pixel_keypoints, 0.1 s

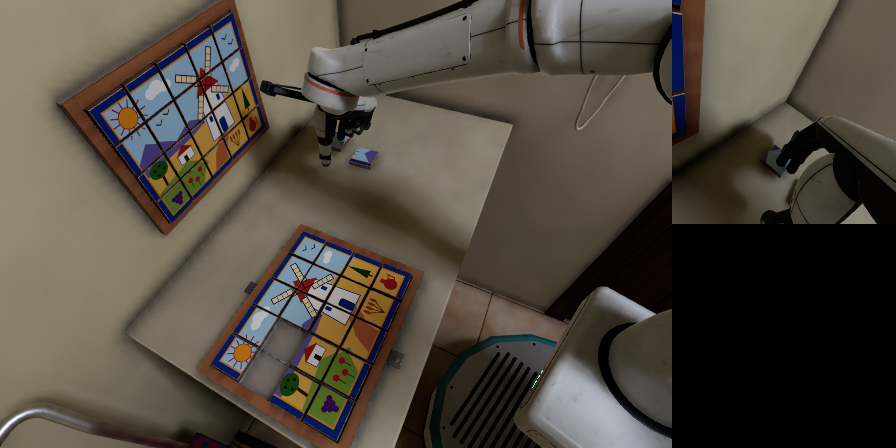R -10 -182 810, -8 56 83, 25 -79 56, 67, tips 21 22 177, 34 110 178, 9 110 178, -14 57 94, -30 56 84. Base. Camera 1437, -8 -60 -79

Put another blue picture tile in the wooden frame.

R500299540488382540503344537t500500500i500500500r500500500l500500500 B500500500
